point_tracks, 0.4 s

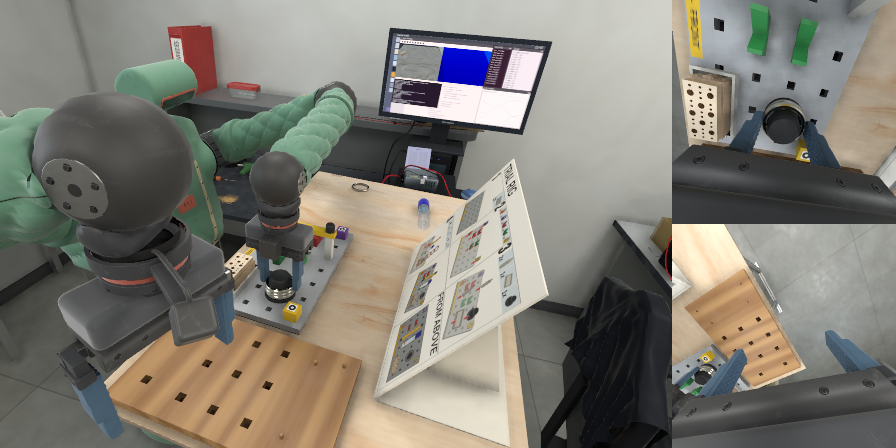R -154 138 342, -7 85 52, -55 40 -73, 110. L -106 104 689, -6 85 52, 94 22 -25, 57. Base. Camera 1581, 6 -85 -52
0: (147.2, 269.2, 0.280)
1: (225.9, 327.2, 0.389)
2: (102.3, 424.4, 0.294)
10: (278.3, 224.2, 0.627)
11: (298.0, 283.0, 0.680)
12: (261.8, 272.6, 0.699)
base: (0.000, 0.000, 0.000)

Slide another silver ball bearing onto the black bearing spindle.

0: (147.2, 269.6, 0.280)
1: (226.0, 327.6, 0.389)
2: (102.4, 424.9, 0.294)
10: (278.2, 224.5, 0.627)
11: (300.7, 283.9, 0.679)
12: (259.2, 272.2, 0.701)
